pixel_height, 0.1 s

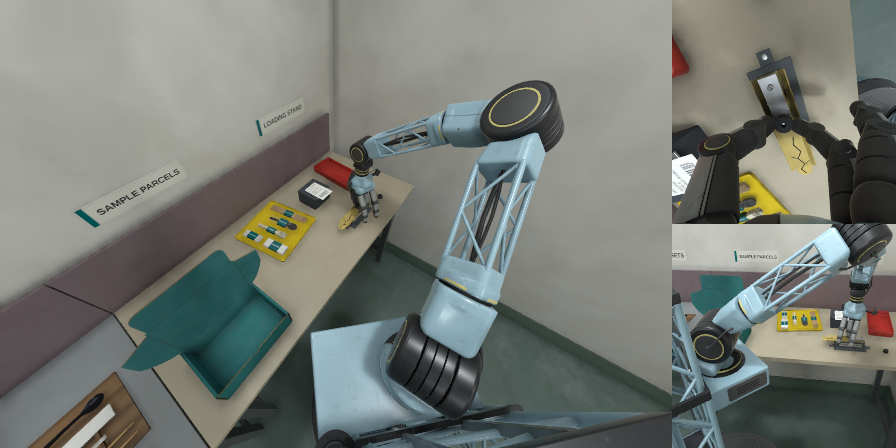R 103 738 731, 0 100 0, 52 0 -85, 20, tips 0 -23 176, 30 95 177, 0 20 178, -30 94 176. Camera 819, 0 77 64, 100 0 0

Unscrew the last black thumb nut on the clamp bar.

R357202085500526500501t500499500i500500500m500501500r500500500
